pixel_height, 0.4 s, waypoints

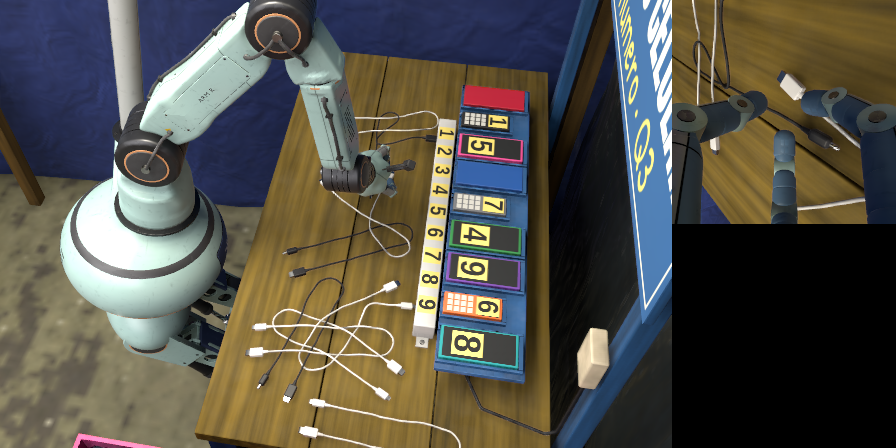R 85 1178 1070, 32 71 63, -33 71 -62, 30, tips 0 -23 146, 20 12 147, -20 12 147. Base. Camera 1232, -1 78 62, 100 1 0

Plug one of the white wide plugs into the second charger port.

R385173033500500500501t500500500i500500500m500500500 B501500500
